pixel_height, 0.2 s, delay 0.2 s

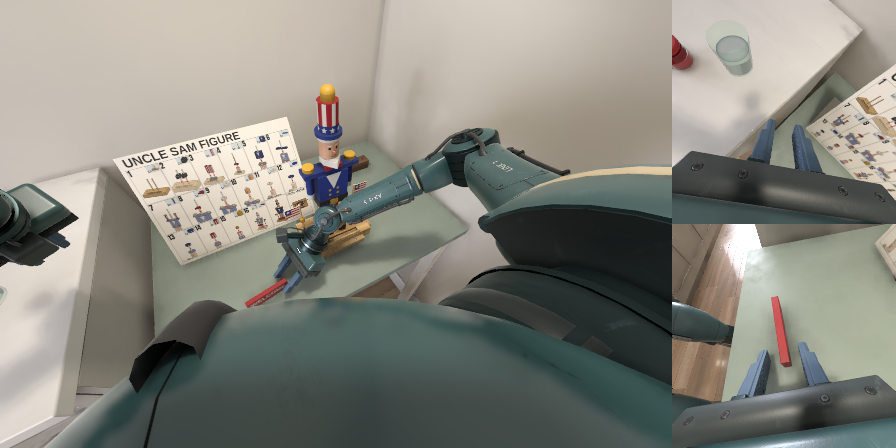R -134 540 241, -58 70 -41, -59 -1 81, 40. L -442 291 181, -51 83 25, 46 1 89, 25. Base. Head -29 52. Camera 574, 0 78 62, 100 0 0

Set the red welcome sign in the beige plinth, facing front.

R283280033500500499460 B500500500
